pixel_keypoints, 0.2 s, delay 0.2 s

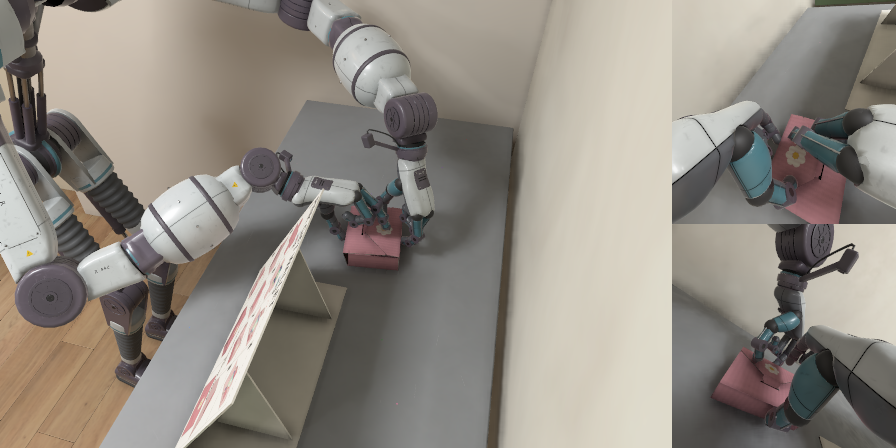R 56 10 1176, 49 71 51, 84 -21 -50, 58, tips 22 5 153, 21 112 154, 8 54 93. L 128 4 1201, -31 57 76, -56 -76 33, 40, tips 22 -17 145, 22 -99 147, 8 -55 93. Base. Camera 886, -2 -72 -69

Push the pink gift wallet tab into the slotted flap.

R498444500509512501543499499t499499500i500500500m500500500 L579453502548487502565518501t499500500i500501500m500500500 B500500500
